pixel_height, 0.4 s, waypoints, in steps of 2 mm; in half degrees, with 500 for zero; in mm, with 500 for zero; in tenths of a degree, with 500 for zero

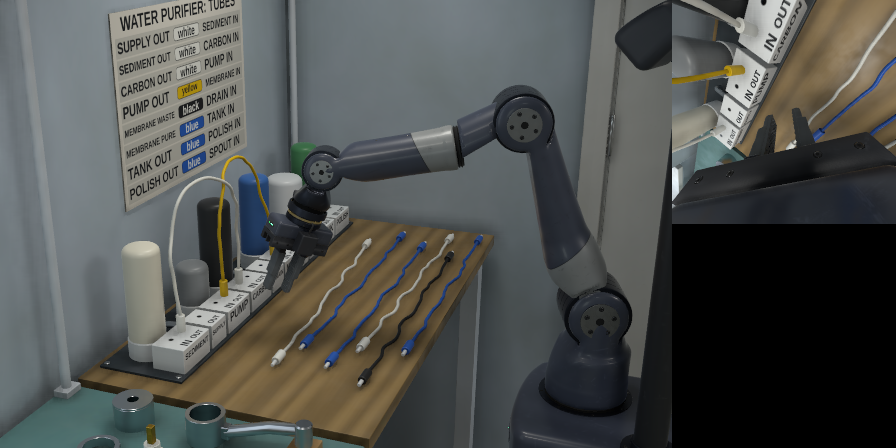R -105 634 1460, -37 93 -5, 82 35 45, 26. Base. Camera 1526, 0 34 94, 100 0 0

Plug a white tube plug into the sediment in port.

R282304436447536476500 B500500500
